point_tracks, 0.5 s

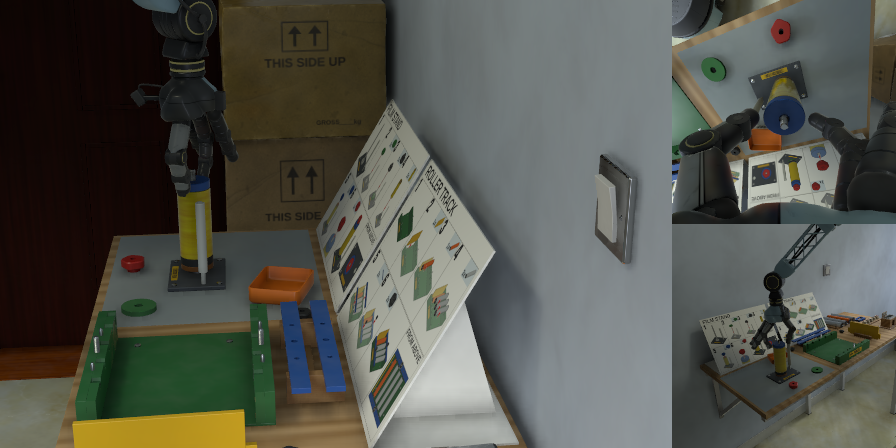R -250 -84 1954, 1 95 32, 26 -31 92, 67, tips 0 -46 176, 30 125 157, 0 45 178, -30 119 162. Camera 723, -1 -95 -32
0: (188.6, 107.3, 1.916)
1: (182.6, 181.5, 1.914)
2: (201.4, 168.1, 1.994)
3: (0.000, -0.046, 0.176)
4: (0.030, 0.125, 0.157)
5: (0.000, 0.045, 0.178)
6: (-0.030, 0.119, 0.162)

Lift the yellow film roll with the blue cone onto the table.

0: (189.4, 127.4, 1.926)
1: (185.3, 200.2, 1.931)
2: (201.1, 187.9, 1.999)
3: (0.000, -0.039, 0.176)
5: (0.000, 0.038, 0.178)
6: (-0.030, 0.124, 0.156)
